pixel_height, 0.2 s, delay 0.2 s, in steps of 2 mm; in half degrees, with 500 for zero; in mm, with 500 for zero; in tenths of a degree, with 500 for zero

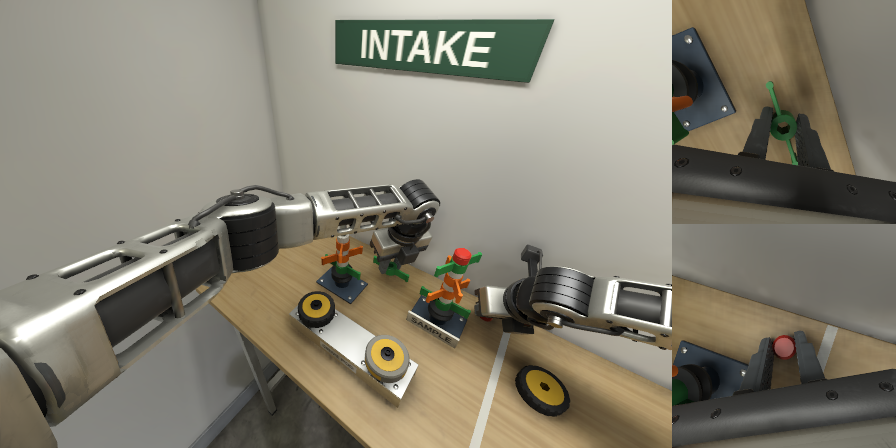R 310 468 324, 6 87 49, 99 1 -13, 25. L 125 451 433, -6 98 21, 95 -1 31, 27. Base. Camera 1337, 0 61 80, 100 0 0

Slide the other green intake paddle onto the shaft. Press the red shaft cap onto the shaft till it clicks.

R488310434500500500475 L390255464500533500473 B500500500
